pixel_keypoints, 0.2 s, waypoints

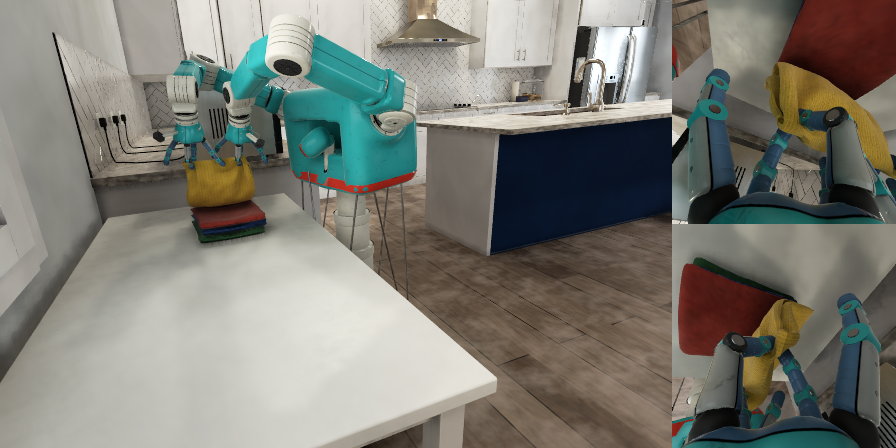R -417 -178 1113, -9 80 59, -8 -60 80, 2, tips 0 -19 120, 75 0 122, 0 -3 121, -83 0 119. L -293 -201 1162, -17 68 72, 6 73 -68, 2, tips 0 22 121, 76 0 122, 0 7 120, -75 0 122. Base. Camera 374, -6 -95 -32

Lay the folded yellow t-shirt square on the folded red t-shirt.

R353356491358416495359412489t500526482i500500499m500466460r498500498 L405356491405409495405404490t500472482m500532462r500500500 B500500500
